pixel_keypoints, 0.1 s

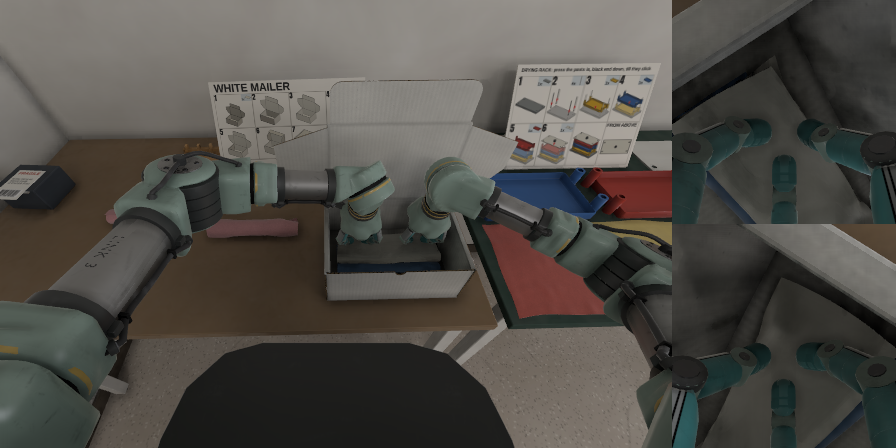R 199 26 724, 0 40 92, 3 92 -40, 22, tips 0 -19 147, 16 9 146, -16 9 146. L 53 28 721, 0 40 92, -3 -92 40, 21, tips 0 19 147, 16 -9 147, -16 -9 146. Base. Head 0 50. Camera 625, 0 -64 -77

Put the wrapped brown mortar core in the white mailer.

R593483500578505499580524503t500500500i499500500m501500500 L524485500520506498521526502t500500500i500500500m500500500 B500500500
